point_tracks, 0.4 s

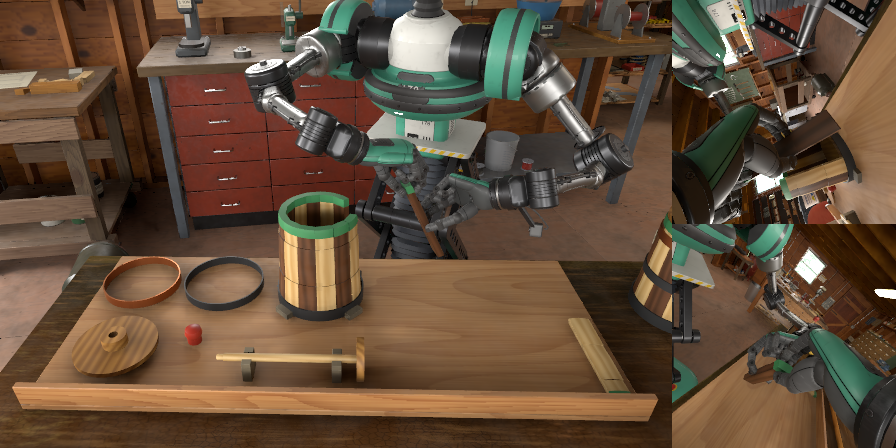R 134 -69 952, 40 72 57, 88 -47 -2, 9, tips 16 36 125, 21 61 127, 4 60 127, -10 40 66, -21 39 60. L 181 -8 1006, -86 50 6, 24 50 -83, 28, tips 15 -23 125, 23 -66 125, 6 -65 125, -10 -43 56, -22 -42 51. Base. Camera 1440, -1 -86 -52
0: (384.3, 133.9, 0.884)
1: (399.4, 189.9, 0.952)
2: (413.2, 182.6, 0.952)
3: (0.016, 0.036, 0.125)
4: (0.021, 0.061, 0.127)
5: (0.004, 0.060, 0.127)
6: (-0.010, 0.040, 0.066)
7: (-0.021, 0.039, 0.060)
10: (479.2, 188.8, 1.000)
11: (430.8, 225.3, 0.987)
12: (421.5, 213.3, 1.026)
13: (0.015, -0.023, 0.125)
14: (0.023, -0.066, 0.125)
15: (0.006, -0.065, 0.125)
16: (-0.010, -0.043, 0.056)
17: (-0.022, -0.042, 0.051)
base: (0.000, 0.000, 0.000)

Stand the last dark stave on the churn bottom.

0: (384.3, 134.0, 0.884)
1: (401.6, 188.8, 0.952)
2: (411.0, 183.8, 0.952)
3: (0.016, 0.051, 0.120)
4: (0.021, 0.054, 0.126)
5: (0.005, 0.054, 0.125)
6: (-0.010, 0.041, 0.066)
10: (479.2, 188.6, 1.000)
11: (431.0, 225.3, 0.986)
12: (421.4, 213.1, 1.027)
13: (0.015, -0.021, 0.125)
14: (0.023, -0.067, 0.125)
15: (0.006, -0.066, 0.125)
16: (-0.010, -0.043, 0.055)
